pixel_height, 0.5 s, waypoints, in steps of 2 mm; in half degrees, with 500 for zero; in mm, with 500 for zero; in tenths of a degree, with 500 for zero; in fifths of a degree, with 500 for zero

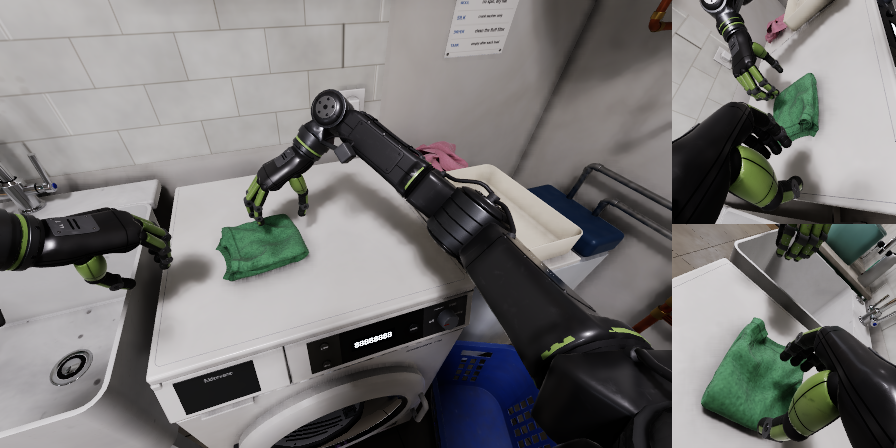R -112 384 454, -10 99 -4, -92 -11 -39, 72, tips 15 3 124, 21 88 125, 4 91 125, -12 90 122, -27 94 107. L -282 341 273, -2 97 23, -70 15 -70, 35, tips 15 -22 124, 21 -72 125, 4 -71 125, -12 -72 122, -27 -74 109. Base. Head -18 42. Camera 1317, 0 67 74, 100 0 0

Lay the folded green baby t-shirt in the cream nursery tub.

R291219455500497501480t500512500i500492500m500489500r500487500l500485502 L144270488500500500501t500500500m500500500r500500500l500500500 B500500500
